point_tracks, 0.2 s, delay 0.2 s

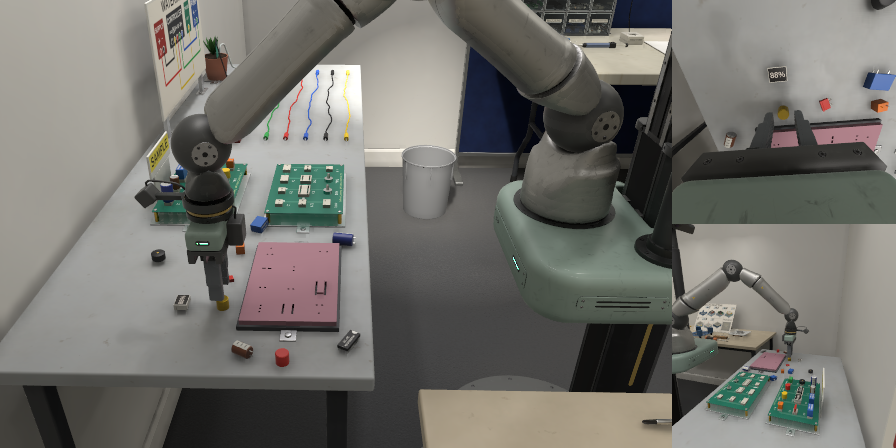R -173 90 879, 0 87 50, 2 -50 87, 29. Base. Camera 559, 0 -87 -50
0: (209.3, 212.7, 0.819)
1: (214.7, 293.5, 0.857)
2: (221.2, 273.9, 0.900)
base: (0.000, 0.000, 0.000)

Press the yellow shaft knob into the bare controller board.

0: (211.0, 213.4, 0.818)
1: (216.3, 294.2, 0.857)
2: (222.7, 274.5, 0.899)
